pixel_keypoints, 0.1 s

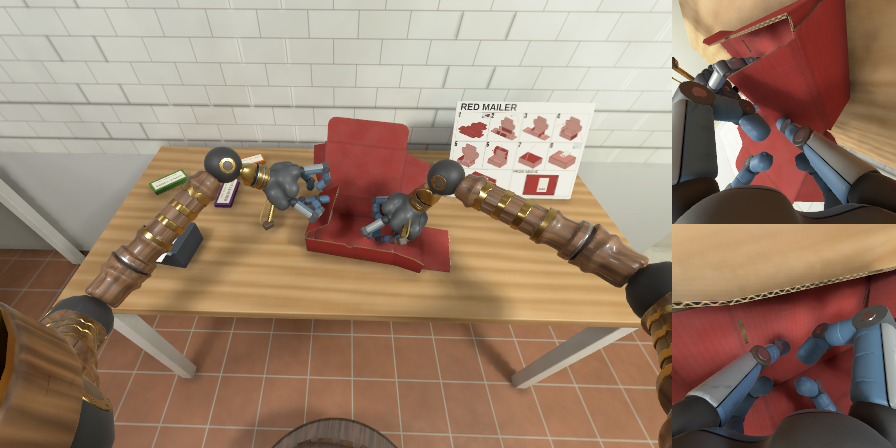R 128 38 903, -43 51 75, -38 -85 36, 15, tips 0 0 178, 34 0 132, 0 34 132, -34 0 132. L -33 -70 856, 79 23 57, -56 65 52, 13, tips 0 -2 178, 34 0 132, 0 -34 132, -35 0 132. Base. Camera 728, 0 -65 -76

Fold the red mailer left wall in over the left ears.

R565489508544531504537510510t500486507i500500500m500499500r500500500 L454450523489470517494461523t500499500i500500500r500500500
